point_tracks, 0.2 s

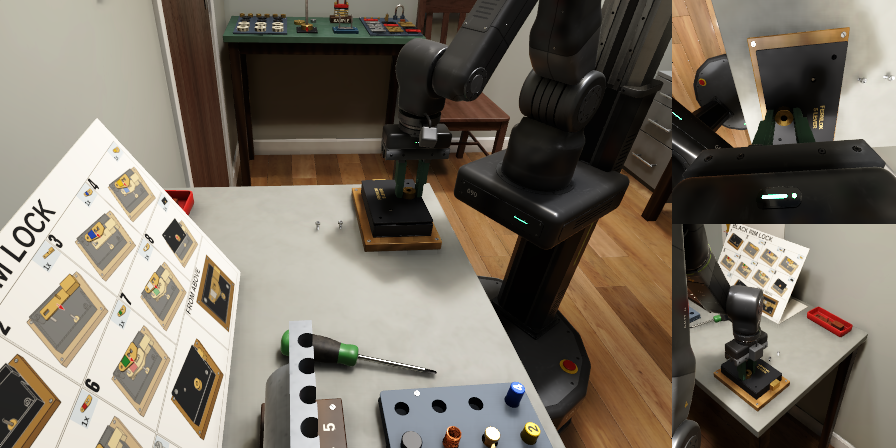R 135 -64 832, -3 82 58, -100 3 -9, 26. Base. Camera 489, 3 -81 -58
0: (416.5, 127.9, 0.763)
1: (420.1, 188.3, 0.834)
2: (395.9, 188.9, 0.830)
base: (0.000, 0.000, 0.000)

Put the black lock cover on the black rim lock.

0: (417.0, 129.0, 0.764)
1: (413.4, 189.4, 0.834)
2: (402.9, 189.7, 0.832)
